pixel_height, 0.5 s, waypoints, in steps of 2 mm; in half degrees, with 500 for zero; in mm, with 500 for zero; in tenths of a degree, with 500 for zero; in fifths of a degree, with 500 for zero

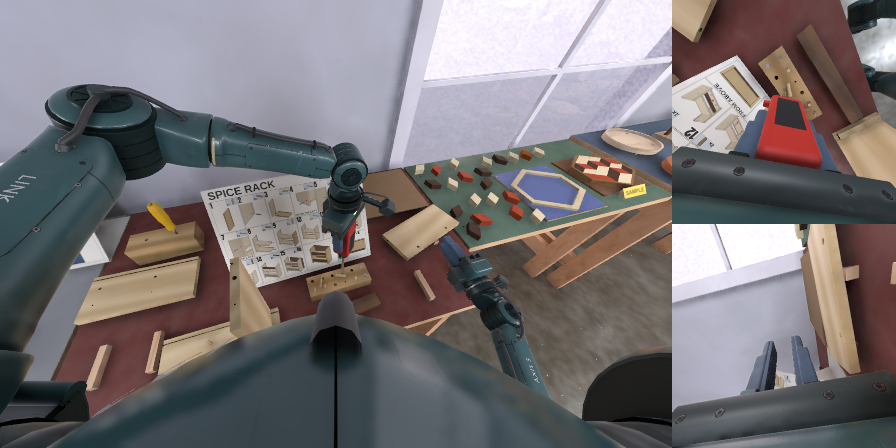R 307 507 372, -27 0 96, -1 100 0, 20. L 18 431 329, 0 100 0, -49 0 -87, 42. Base. Head 0 49. Camera 1404, 0 75 66, 100 0 0

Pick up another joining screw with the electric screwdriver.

R445243449 L342241482500500500490 E500500
